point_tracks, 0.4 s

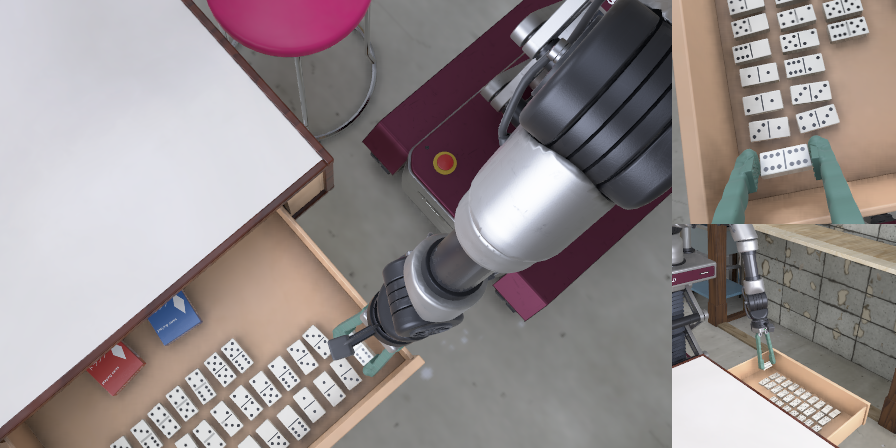R 30 170 983, -23 37 90, -65 -74 14, 46. Camera 1674, 0 -18 -98
0: (382.6, 326.3, 0.875)
1: (373.2, 366.1, 0.978)
2: (341.3, 329.0, 0.988)

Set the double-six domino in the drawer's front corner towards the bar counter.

0: (384.5, 328.2, 0.886)
1: (375.5, 366.8, 0.989)
2: (344.6, 331.1, 0.999)
